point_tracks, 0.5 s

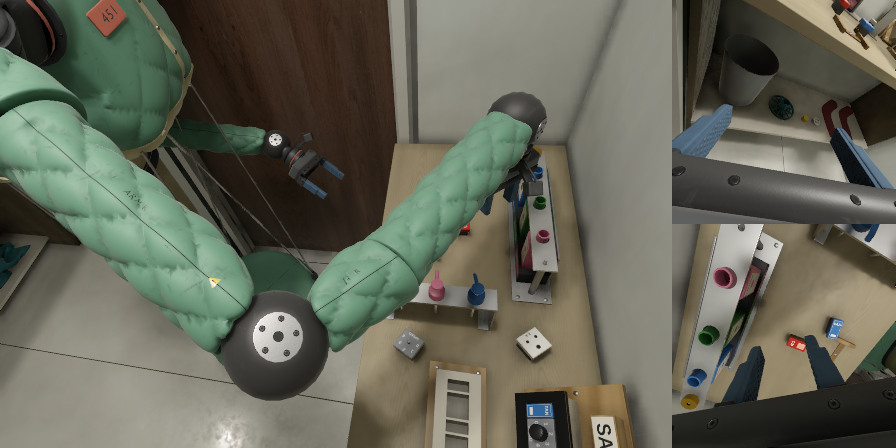R 320 -44 827, 17 58 80, -88 46 -14, 46. L -13 -119 1258, 81 58 -4, -43 55 -71, 110. Base. Camera 1693, -17 -57 -80
0: (505.7, 158.5, 0.731)
1: (509.7, 193.3, 0.832)
2: (482.5, 208.3, 0.822)
10: (298.5, 160.6, 1.263)
11: (320.7, 194.4, 1.212)
12: (339.7, 173.5, 1.305)
base: (0.000, 0.000, 0.000)

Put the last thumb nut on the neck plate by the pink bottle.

0: (475.2, 215.5, 0.686)
1: (478.4, 241.1, 0.793)
2: (459.0, 265.5, 0.771)
10: (298.5, 160.6, 1.263)
11: (320.7, 194.5, 1.212)
12: (339.7, 173.5, 1.305)
